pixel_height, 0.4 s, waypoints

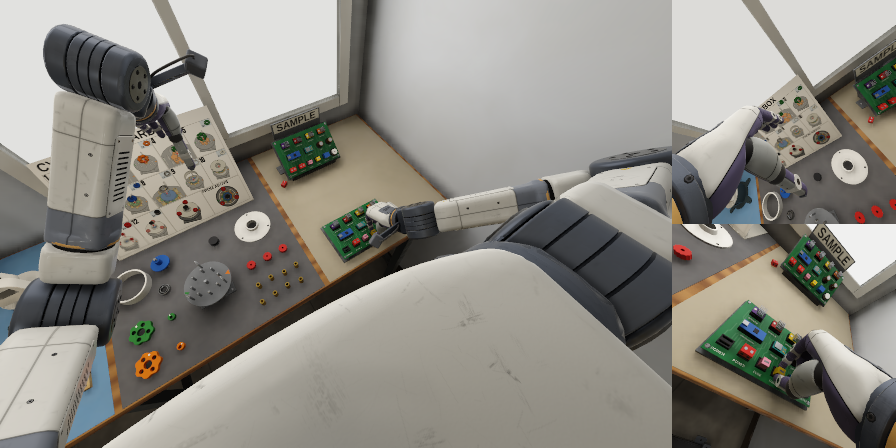R 115 653 367, 0 100 0, -53 0 85, 1, tips 16 36 124, 16 59 125, 6 45 63, -10 43 56, -22 42 51. L -312 352 397, 0 100 0, 53 0 -85, 96, tips 15 12 123, 21 -106 124, 4 -106 125, -13 -107 122, -28 -104 102. Base. Camera 688, 0 86 52, 100 0 0

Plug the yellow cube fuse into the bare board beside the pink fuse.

R373230036499499500504t500497500i500501500m500499500r500499499l501500500 L181145335 B500499500
